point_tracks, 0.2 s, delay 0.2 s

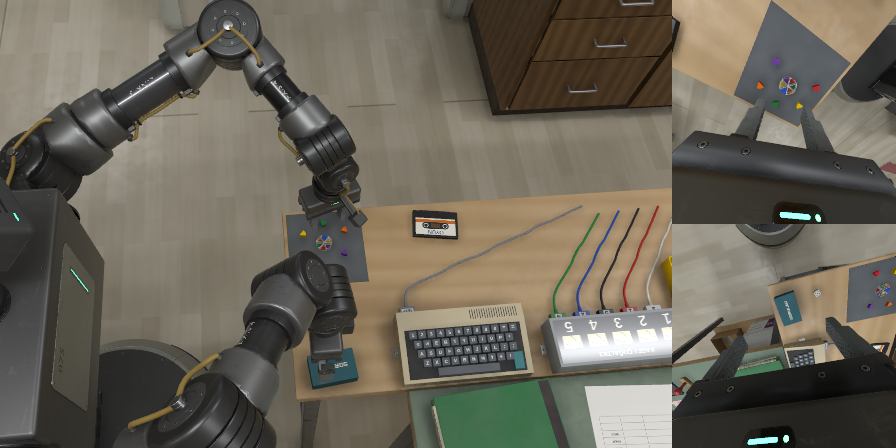R -24 194 1097, -6 45 89, -10 -89 44, 110. L -18 -10 1348, -6 45 89, -91 34 -23, 50. Camera 2098, 6 -45 -89
0: (323.5, 316.7, 0.990)
1: (324.1, 379.2, 1.068)
2: (316.8, 303.1, 1.126)
10: (329.2, 188.5, 1.241)
11: (310.3, 223.7, 1.340)
12: (341.8, 212.2, 1.356)

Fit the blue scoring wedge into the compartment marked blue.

0: (323.8, 316.6, 0.991)
1: (324.4, 379.0, 1.069)
2: (317.1, 303.0, 1.126)
10: (329.8, 187.9, 1.239)
11: (310.6, 223.0, 1.338)
12: (342.1, 211.6, 1.354)
